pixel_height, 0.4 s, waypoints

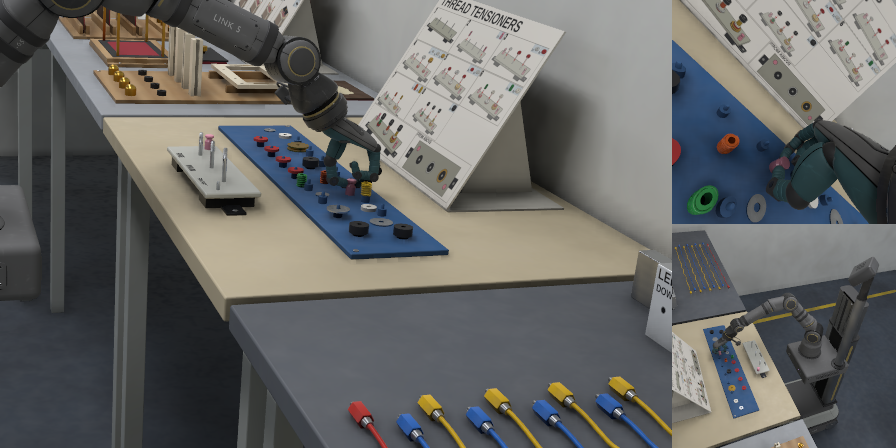R 62 453 1558, 0 100 0, 97 0 25, 4, tips 15 26 90, 16 48 91, 5 37 61. Base. Camera 470, 3 31 95, 100 -8 0

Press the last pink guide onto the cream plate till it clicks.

R351185022500499500496t501506497i501494497m500500496 B500500499
